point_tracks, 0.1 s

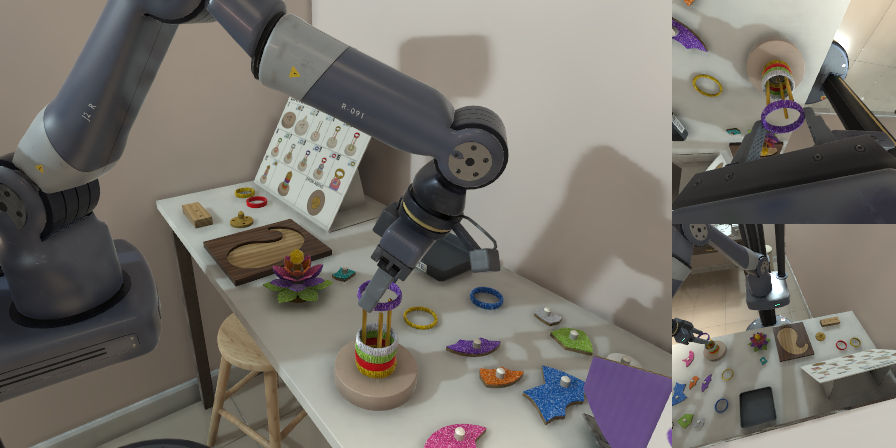R 58 84 581, -36 73 58, -50 38 -78, 58. Base. Camera 1286, 0 -90 -44
0: (422.1, 220.1, 0.512)
1: (391.0, 273.4, 0.612)
2: (366.1, 302.2, 0.551)
base: (0.000, 0.000, 0.000)

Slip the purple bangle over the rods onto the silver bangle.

0: (420.6, 227.2, 0.516)
1: (389.3, 279.8, 0.614)
2: (366.0, 307.1, 0.557)
